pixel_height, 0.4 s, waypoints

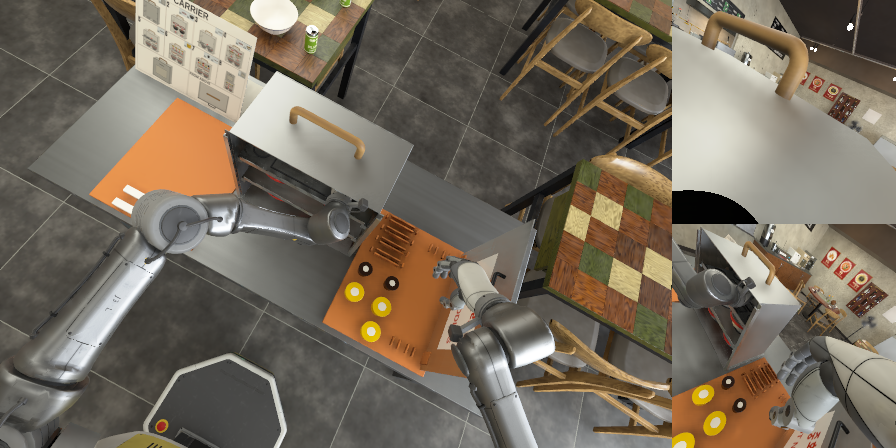R 361 708 120, 0 100 0, -1 0 100, 40, tips 14 23 134, 25 78 135, 6 79 135, -12 79 131. L 229 801 452, 79 41 46, 47 10 -88, 42, tips 12 -11 134, 16 -90 136, 7 -47 73, -11 -46 64. Base. Camera 1077, 16 93 33, 99 -17 0

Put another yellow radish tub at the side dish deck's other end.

R441286368500500500499t500500500i500500500m500500500r500500500 L367169277500500500498t500498500i500500500m500500507r500502506 B500500500
